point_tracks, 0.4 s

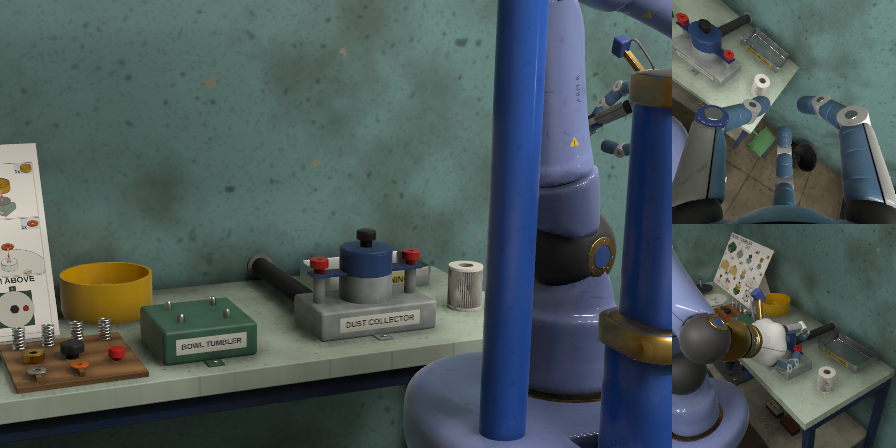R 373 -133 1591, -55 32 77, 79 -11 60, 33, tips 0 -25 147, 21 12 146, -21 13 146. Base. Camera 521, 1 -98 -22
0: (663.2, 94.9, 1.498)
1: (585.6, 130.8, 1.574)
2: (610.0, 128.6, 1.607)
3: (0.000, -0.025, 0.147)
4: (0.021, 0.012, 0.146)
5: (-0.021, 0.013, 0.146)
base: (0.000, 0.000, 0.000)

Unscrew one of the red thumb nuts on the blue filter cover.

0: (647.7, 94.0, 1.525)
1: (569.9, 135.9, 1.586)
2: (591.5, 137.0, 1.623)
4: (0.022, 0.012, 0.147)
5: (-0.022, 0.013, 0.147)
